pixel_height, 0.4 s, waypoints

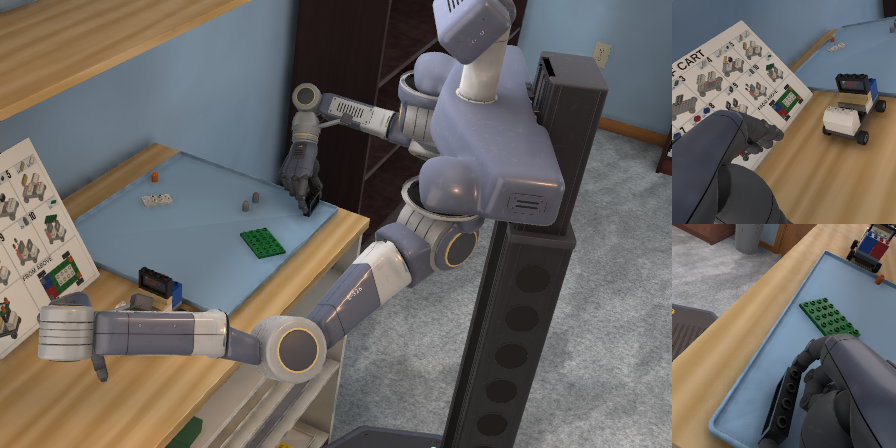R 67 1072 1781, 28 95 -13, -38 -2 -93, 39, tips 16 10 117, 15 84 118, 7 44 68, -10 40 60, -21 40 55. L -267 928 1068, 13 94 33, 45 24 -86, 96, tips 15 12 123, 21 -106 124, 4 -106 125, -13 -107 122, -28 -104 102. Base. Camera 1098, 6 53 84, 99 -11 0

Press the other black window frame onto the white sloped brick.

R310198039500500500484t501515498i502483497m500501496r500501497l500500498 L091342171 B500500500
